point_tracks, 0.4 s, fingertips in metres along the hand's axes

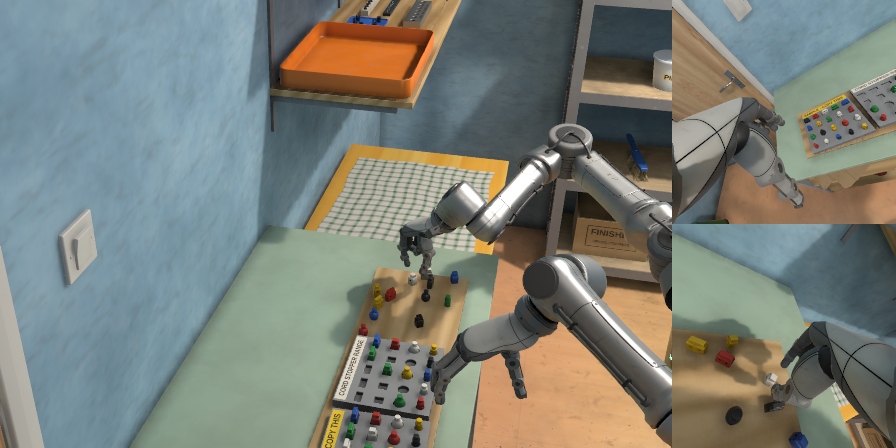R 182 96 2038, -1 86 50, -67 -38 64, 17, tips 15 28 134, 16 75 135, 6 47 80, -11 43 71. L 219 248 1340, 0 87 50, 100 1 -2, 104, tips 9 10 133, 25 -112 135, 6 -113 135, -11 -113 131. Base. Camera 1164, 1 -86 -50
0: (416.7, 219.4, 1.978)
1: (419.6, 267.7, 2.026)
2: (408.1, 261.2, 2.050)
3 thumb: (0.015, 0.028, 0.134)
4 index: (0.016, 0.075, 0.135)
5 middle: (0.006, 0.047, 0.080)
6 ring: (-0.011, 0.043, 0.071)
10: (486.2, 322.1, 1.280)
11: (520.1, 386.7, 1.339)
12: (438.4, 385.4, 1.341)
13 thumb: (0.009, 0.010, 0.133)
14 index: (0.025, -0.112, 0.135)
15 middle: (0.006, -0.113, 0.135)
16 ring: (-0.011, -0.113, 0.131)
base: (0.000, 0.000, 0.000)

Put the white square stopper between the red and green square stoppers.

0: (417.0, 219.9, 1.976)
1: (419.9, 268.2, 2.025)
2: (408.4, 261.6, 2.049)
3 thumb: (0.014, 0.028, 0.134)
4 index: (0.016, 0.074, 0.135)
6 ring: (-0.011, 0.044, 0.071)
10: (486.3, 322.1, 1.279)
11: (520.1, 386.6, 1.339)
12: (438.5, 385.3, 1.341)
